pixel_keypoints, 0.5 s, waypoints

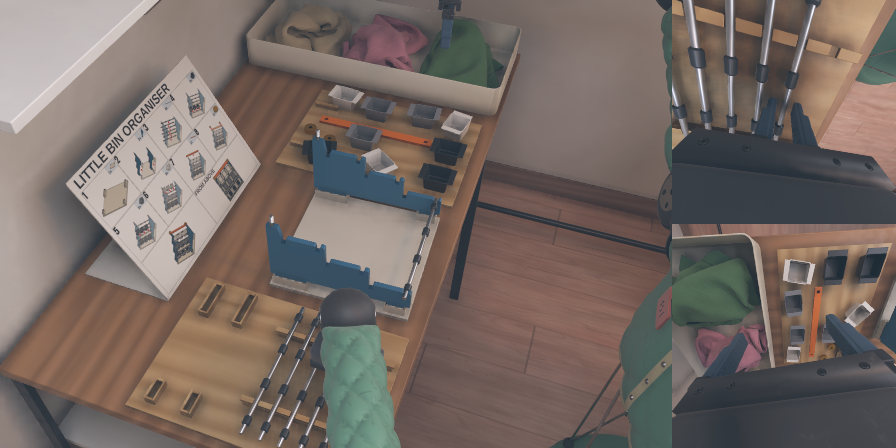R 246 -434 1569, 1 69 73, -18 72 -68, 110. L 18 281 1209, 0 68 73, 94 25 -24, 22. Camera 1105, 0 -69 -73

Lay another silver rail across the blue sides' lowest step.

R616137500611184500607230500 L510689504515748506504743501
